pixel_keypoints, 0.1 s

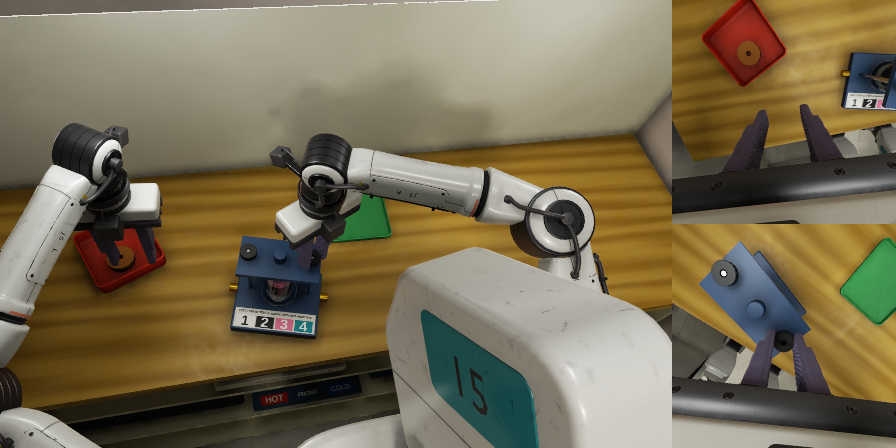R -41 55 923, -11 52 85, 78 -48 40, 25. L -327 50 865, -11 52 85, 99 -5 15, 45. Camera 990, 11 -52 -85

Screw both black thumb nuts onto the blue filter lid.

R481493502470549509482547494 L280485500
